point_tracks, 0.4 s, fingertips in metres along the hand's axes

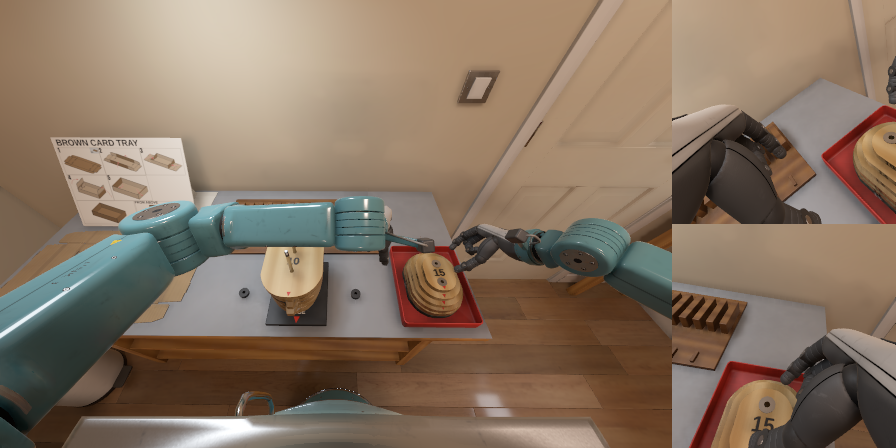R 289 77 535, -53 58 62, 23 -60 76, 38, tips 15 10 125, 15 83 125, 6 44 74. L 109 45 500, 25 64 72, -14 76 -63, 43, tips 16 -7 125, 15 -87 126, 6 -43 74. Base. Head 0 49. Camera 622, 0 -66 -75
0: (506.3, 226.4, 0.461)
1: (458.4, 264.2, 0.513)
2: (453.9, 246.9, 0.557)
3 thumb: (0.015, 0.010, 0.125)
4 index: (0.015, 0.083, 0.125)
5 middle: (0.006, 0.044, 0.074)
10: (377.8, 205.8, 0.413)
11: (383.6, 255.5, 0.480)
12: (383.7, 232.1, 0.520)
13 thumb: (0.016, -0.007, 0.125)
14 index: (0.015, -0.087, 0.126)
15 middle: (0.006, -0.043, 0.074)
base: (0.000, 0.000, 0.000)
head: (0.000, 0.850)

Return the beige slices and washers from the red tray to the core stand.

0: (518.7, 238.5, 0.484)
1: (479.2, 274.8, 0.552)
2: (471.4, 254.8, 0.590)
10: (396.4, 233.9, 0.479)
11: (402.8, 273.0, 0.546)
12: (398.1, 251.1, 0.587)
